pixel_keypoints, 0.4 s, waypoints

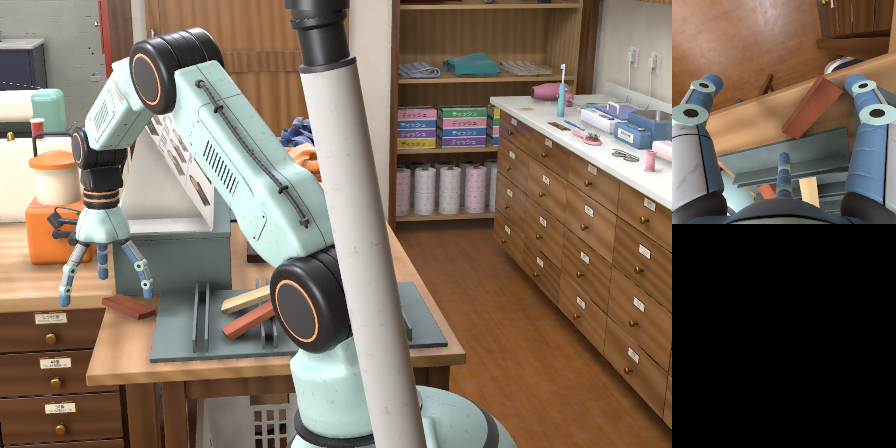R -402 111 1569, -2 96 28, 68 -19 71, 142, tips 0 -80 147, 69 40 147, -69 40 147. Base. Camera 633, 0 -95 -30

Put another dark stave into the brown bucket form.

R271532510234645511310611508t500500500i500500500m501499500 B500500500
